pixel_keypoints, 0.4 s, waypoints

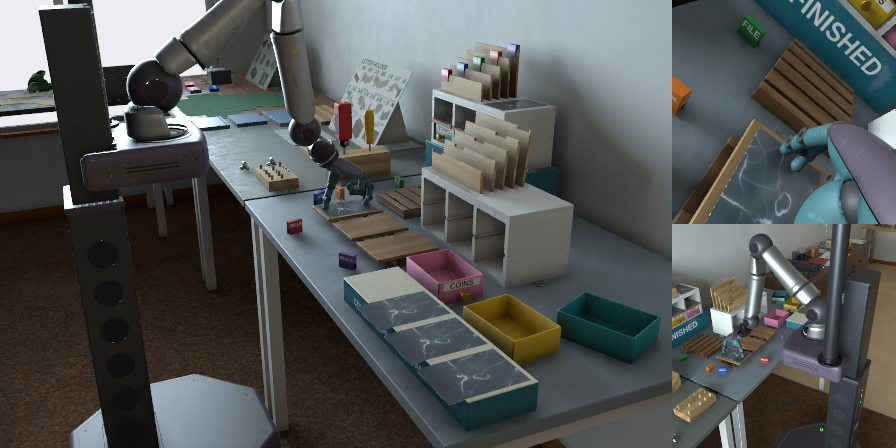R 31 -55 1766, 4 93 36, 91 -18 36, 95, tips 17 -13 122, 25 101 125, 6 92 125, -10 40 66, -22 39 59. Base. Camera 630, -3 -93 -36

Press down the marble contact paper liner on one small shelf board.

R510401501490474500532463502t498502501i499504499m500522498r500500499l500500500
